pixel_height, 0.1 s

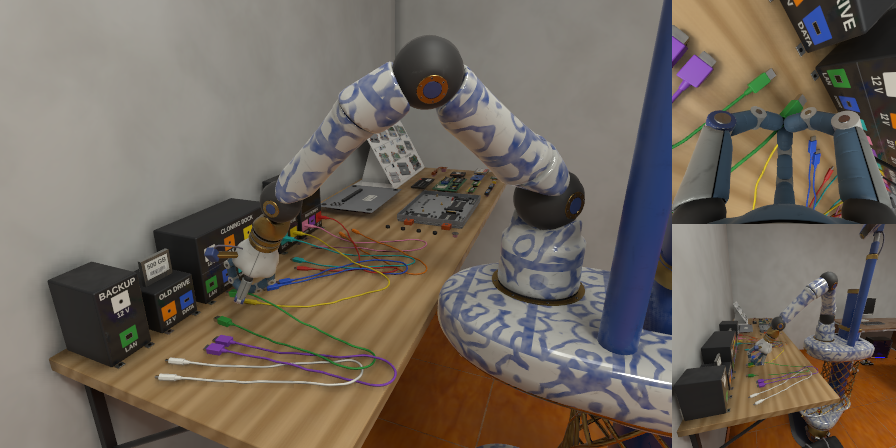R -213 440 818, -43 86 28, 12 -26 96, 4, tips 0 -10 133, 8 5 131, -8 6 132. Base. Camera 494, -1 34 94, 100 4 0

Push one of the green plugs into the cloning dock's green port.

R240280075508497512496t500503498i500500501m503497498 B500500500
